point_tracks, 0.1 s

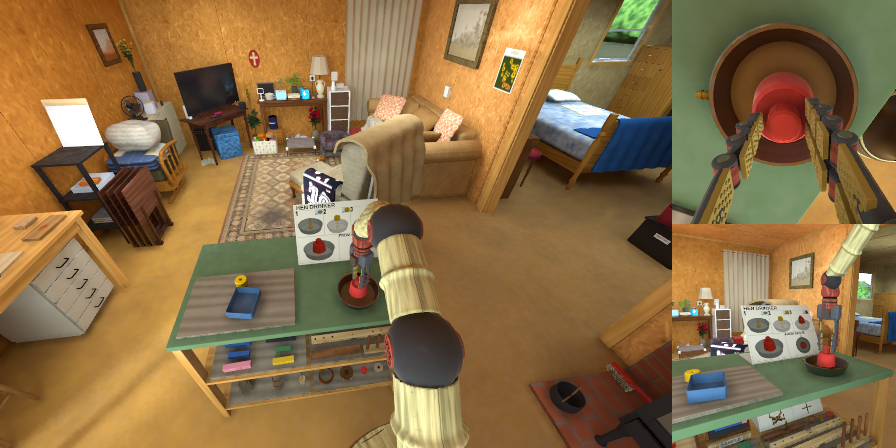R 98 235 1141, 0 78 62, 60 50 -62, 43. Camera 1008, 0 -78 -63
0: (359.8, 258.4, 1.066)
1: (353.3, 273.5, 1.160)
2: (363.0, 282.9, 1.121)

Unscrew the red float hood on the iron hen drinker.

0: (359.5, 258.5, 1.066)
1: (356.4, 272.6, 1.165)
2: (359.5, 284.1, 1.116)
